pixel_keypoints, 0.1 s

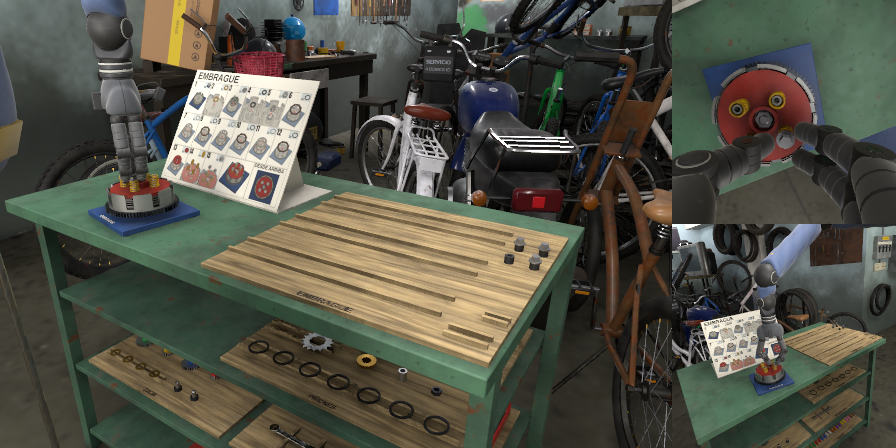R -411 -112 1058, 0 93 38, 47 33 -82, 18, tips 0 -21 177, 15 20 179, -15 19 178. Base. Camera 403, 0 -93 -37

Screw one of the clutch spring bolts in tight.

R286326499288413495301418502t500500500i500500500m500500500 B500500500
